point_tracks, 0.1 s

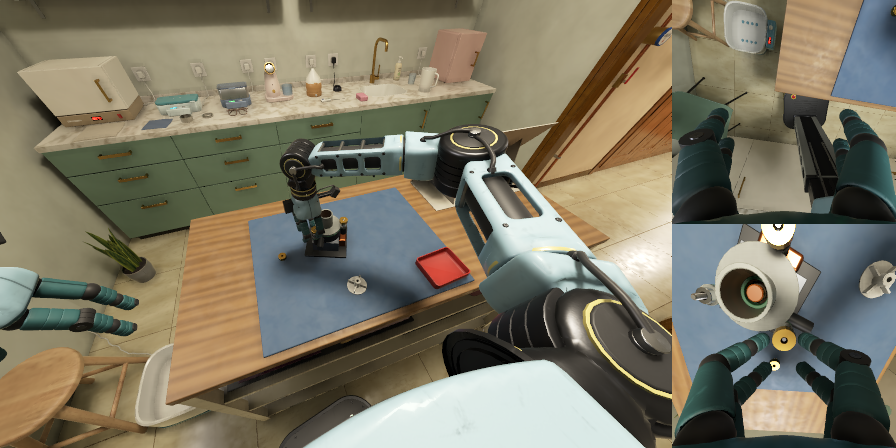R -76 19 624, 0 69 73, 42 66 -62, 29, tips 18 -22 131, 19 22 131, -19 22 131, -19 -22 131. L -329 139 267, 0 69 73, 88 -34 33, 112, tips 19 66 131, 19 -66 131, -19 -66 131, -19 66 131. Base. Head -28 47. Camera 586, 0 -69 -73
0: (303.7, 196.5, 0.537)
1: (305.0, 224.0, 0.640)
2: (310.9, 235.8, 0.609)
3: (0.018, -0.022, 0.131)
4: (0.019, 0.022, 0.131)
5: (-0.019, 0.022, 0.131)
6: (-0.019, -0.022, 0.131)
10: (-76.0, 293.9, 0.180)
11: (124.0, 313.7, 0.288)
12: (-19.0, 371.1, 0.245)
13: (0.019, 0.066, 0.131)
14: (0.019, -0.066, 0.131)
15: (-0.019, -0.066, 0.131)
16: (-0.019, 0.066, 0.131)
base: (0.000, 0.000, 0.000)
head: (-0.494, 0.812)

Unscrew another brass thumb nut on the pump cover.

0: (303.0, 195.1, 0.542)
1: (307.8, 221.8, 0.646)
2: (307.0, 234.7, 0.613)
10: (-76.1, 293.9, 0.179)
11: (124.0, 313.7, 0.288)
12: (-19.0, 371.1, 0.245)
head: (-0.491, 0.812)
